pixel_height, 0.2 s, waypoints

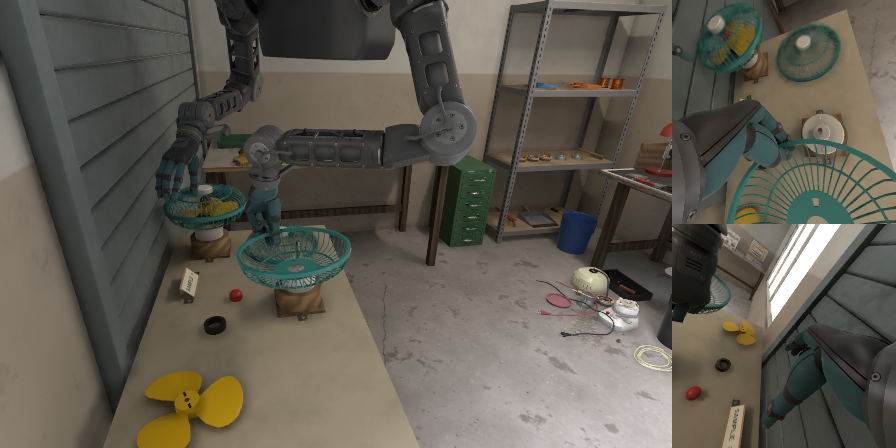R -366 335 902, -3 97 -26, -11 -26 -96, 96, tips 15 -12 123, 21 106 124, 4 106 125, -13 107 122. L -132 408 802, 27 91 -33, 56 -43 -71, 0, tips 14 -42 124, 24 -51 126, 6 -53 124, -10 -42 56. Base. Camera 608, 1 42 91, 100 -2 0

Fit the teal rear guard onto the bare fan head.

R183192272 L277221219502513502500t510455468i493524486m498522485r500500500 B500500500
